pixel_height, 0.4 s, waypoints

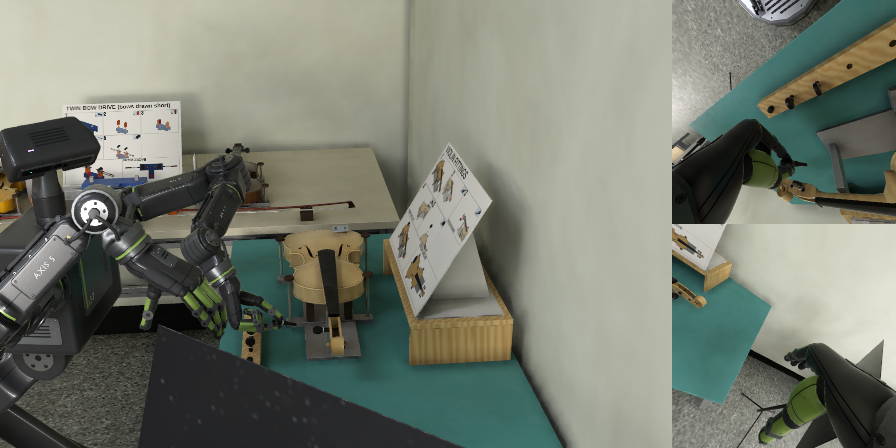R -248 603 1082, 0 100 0, 100 0 -7, 96, tips 15 -12 123, 21 106 124, 4 106 125, -13 107 122, -28 104 102. L -140 814 1465, 94 34 1, 31 -87 37, 0, tips 16 -40 125, 17 -56 126, 7 -45 63, -10 -43 56, -22 -42 51. Base. Camera 931, -1 38 93, 100 2 0

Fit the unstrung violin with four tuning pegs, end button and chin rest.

R182323328 L286332110530531476501t502486495i502514495m500500500r500500500l500500500
